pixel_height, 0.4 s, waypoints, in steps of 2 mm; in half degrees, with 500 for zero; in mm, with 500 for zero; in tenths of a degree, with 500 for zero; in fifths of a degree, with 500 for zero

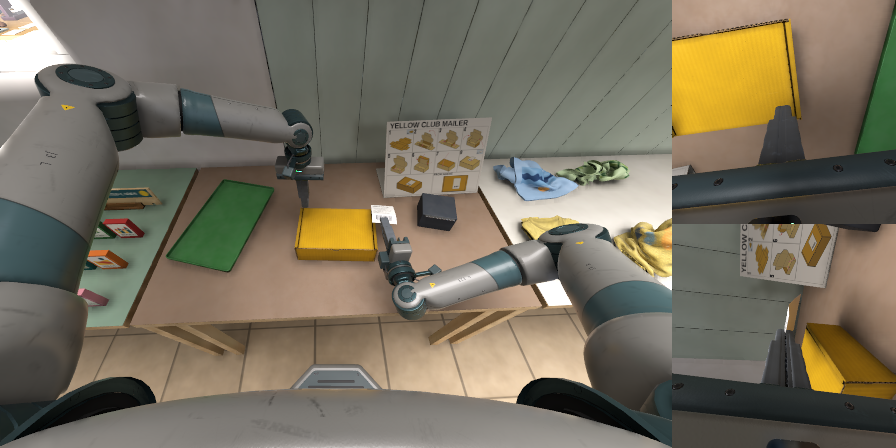R 148 581 443, -8 14 99, -1 99 -14, 0. L -100 572 518, -1 100 0, -100 -1 2, 0. Base. Head 0 53. Camera 1546, 0 80 60, 100 0 0

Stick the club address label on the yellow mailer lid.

R348229478500498500499 L332204482500500498500 B499500500 E501500
